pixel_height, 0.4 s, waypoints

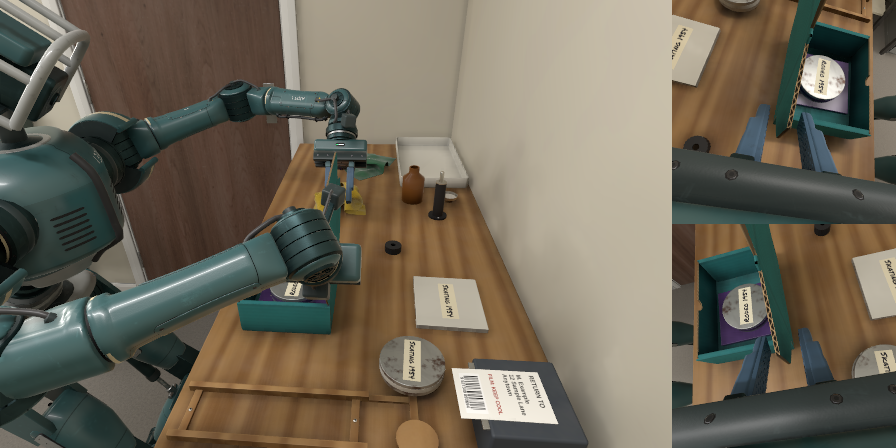R -24 384 504, 6 72 69, 100 0 -8, 30. L -2 385 769, -6 72 -69, -100 0 8, 30. Base. Camera 539, -1 50 86, 100 2 0

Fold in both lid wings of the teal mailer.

R325274154500500500496 L338196154499500500495 B500500500
